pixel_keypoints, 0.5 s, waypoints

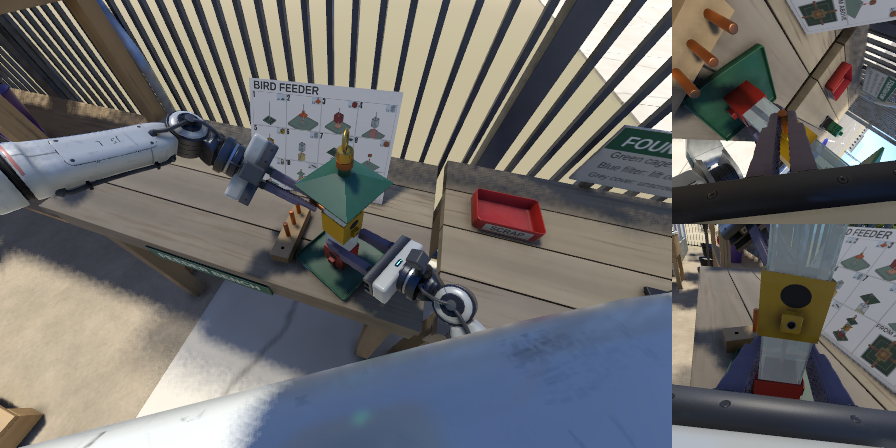R 12 29 532, -71 -39 59, 68 -59 43, 52. L -50 -48 513, 81 41 43, 52 -83 -18, 11. Base. Head -12 54. Camera 542, 0 -59 -81

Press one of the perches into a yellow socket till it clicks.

R548556498495530501514505496 L429429490482463492477475488 B500500500
